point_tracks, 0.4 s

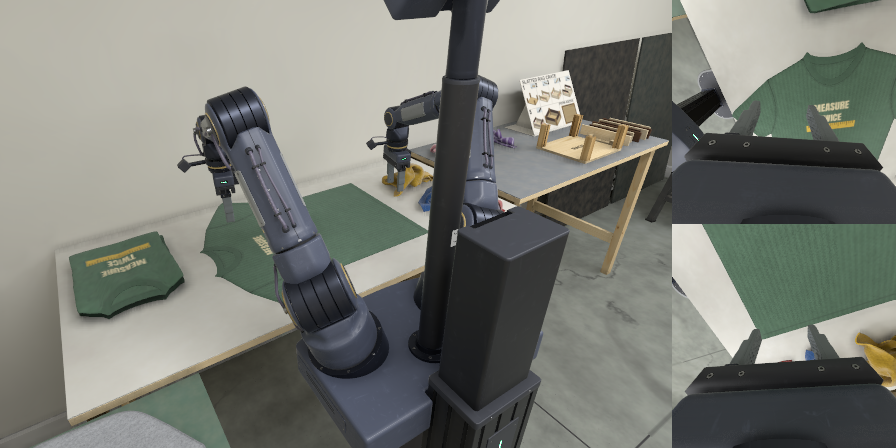R 199 -136 1419, 3 87 49, -30 -46 83, 67. L -284 -35 1123, 3 87 50, -30 -47 83, 67. Base. Camera 1589, -3 -86 -50
0: (395.8, 148.1, 1.360)
1: (399.8, 187.4, 1.383)
2: (388.9, 177.5, 1.455)
10: (220.4, 167.7, 1.063)
11: (226.3, 202.9, 1.159)
12: (229.3, 217.4, 1.087)
base: (0.000, 0.000, 0.000)

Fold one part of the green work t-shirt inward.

0: (401.6, 150.1, 1.380)
1: (407.2, 188.1, 1.409)
2: (392.8, 179.4, 1.472)
10: (221.3, 173.4, 1.074)
11: (224.3, 208.6, 1.165)
12: (232.9, 221.4, 1.102)
